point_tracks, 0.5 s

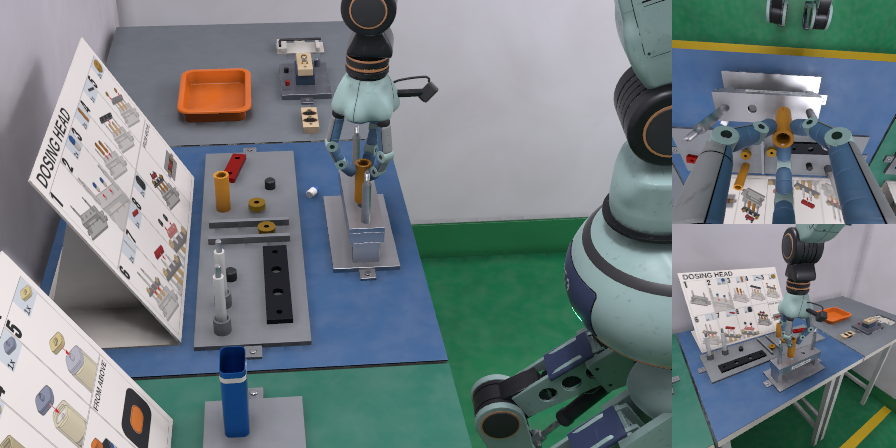R 40 -85 1328, -2 83 56, -37 52 -77, 19, tips 0 -18 146, 14 8 147, -15 9 146. Camera 811, 1 -83 -56
0: (365.3, 90.5, 1.260)
1: (366.9, 158.9, 1.342)
2: (357.7, 171.2, 1.313)
3: (0.000, -0.018, 0.146)
4: (0.014, 0.008, 0.147)
5: (-0.015, 0.009, 0.146)

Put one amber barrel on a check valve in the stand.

0: (365.2, 97.3, 1.266)
1: (365.2, 167.3, 1.343)
2: (359.4, 174.8, 1.324)
3: (0.000, -0.010, 0.143)
4: (0.004, 0.001, 0.142)
5: (-0.004, 0.002, 0.141)
